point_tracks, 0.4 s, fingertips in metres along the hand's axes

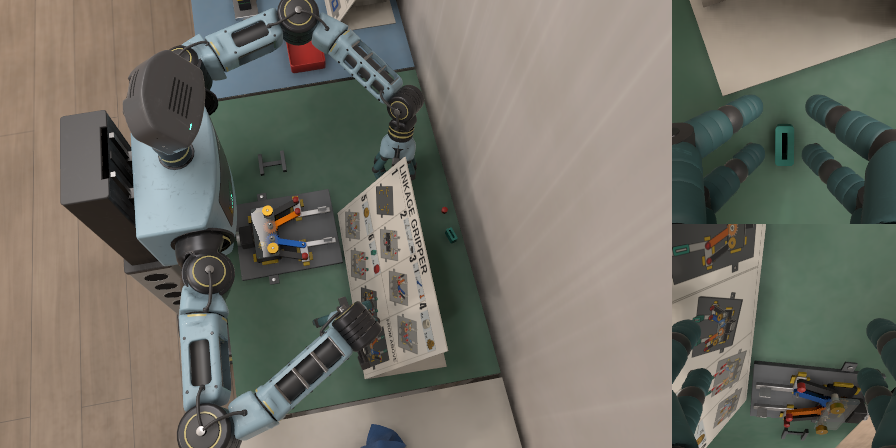R 21 208 1235, -7 12 99, -94 32 -11, 103, tips 19 -60 131, 19 59 131, -19 60 131, -19 -60 131. L 143 -112 1450, -6 72 69, -98 -17 8, 26, tips 19 21 131, 19 -21 131, -19 -21 131, -19 21 131. Base. Camera 1371, -2 -37 -93
0: (350.2, 322.6, 1.116)
1: (371.5, 310.2, 1.242)
2: (317.7, 329.8, 1.228)
3 thumb: (0.019, -0.060, 0.131)
4 index: (0.019, 0.059, 0.131)
5 middle: (-0.019, 0.060, 0.131)
6 ring: (-0.019, -0.060, 0.131)
10: (398.3, 139.3, 1.367)
11: (382.6, 176.9, 1.452)
12: (400.6, 179.8, 1.449)
13 thumb: (0.019, 0.021, 0.131)
14 index: (0.019, -0.021, 0.131)
15 middle: (-0.019, -0.021, 0.131)
16 ring: (-0.019, 0.021, 0.131)
base: (0.000, 0.000, 0.000)

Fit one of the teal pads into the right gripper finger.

0: (350.3, 322.5, 1.116)
1: (371.6, 310.1, 1.242)
2: (317.6, 329.8, 1.228)
4 index: (0.019, 0.060, 0.131)
10: (397.0, 145.4, 1.394)
11: (381.8, 182.0, 1.479)
12: (399.5, 184.8, 1.476)
16 ring: (-0.019, 0.020, 0.131)
